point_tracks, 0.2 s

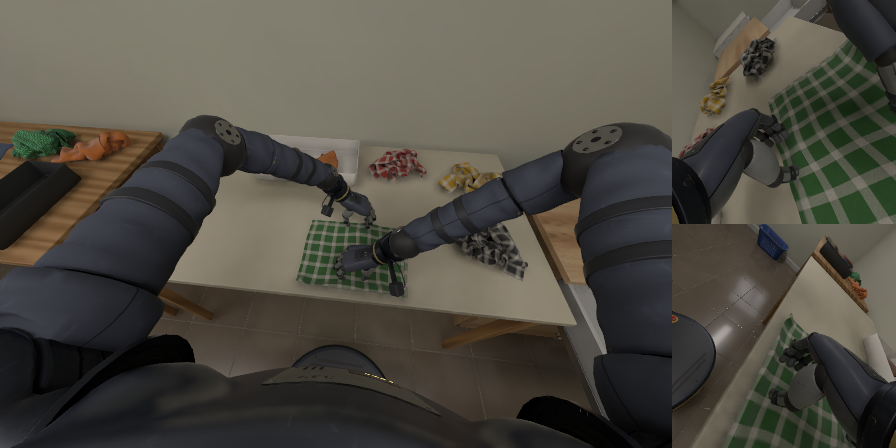R 51 155 659, 0 57 82, -99 -9 7, 44, tips 15 17 124, 21 76 125, 4 77 125, -12 77 122, -28 79 109. L 72 2 766, 0 58 82, -99 -9 7, 45, tips 15 -17 125, 21 -77 125, 4 -77 125, -13 -77 122, -28 -79 109. Base. Head 8 55. Camera 1465, 0 -57 -82
0: (355.4, 257.4, 0.561)
1: (363.3, 276.7, 0.657)
2: (341.5, 274.4, 0.662)
3: (0.015, 0.017, 0.124)
4: (0.021, 0.076, 0.125)
5: (0.004, 0.077, 0.125)
6: (-0.012, 0.077, 0.122)
7: (-0.028, 0.079, 0.109)
10: (359.1, 200.5, 0.668)
11: (346.6, 222.7, 0.769)
12: (365.6, 224.4, 0.764)
13: (0.015, -0.017, 0.125)
14: (0.021, -0.077, 0.125)
15: (0.004, -0.077, 0.125)
16: (-0.013, -0.077, 0.122)
17: (-0.028, -0.079, 0.109)
base: (0.000, 0.000, 0.000)
head: (0.139, 0.959)

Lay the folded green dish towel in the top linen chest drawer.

0: (354.6, 260.6, 0.574)
1: (362.5, 279.0, 0.670)
2: (341.1, 276.7, 0.674)
10: (358.9, 204.2, 0.681)
11: (346.7, 225.6, 0.781)
12: (365.4, 227.3, 0.777)
16: (-0.012, -0.077, 0.122)
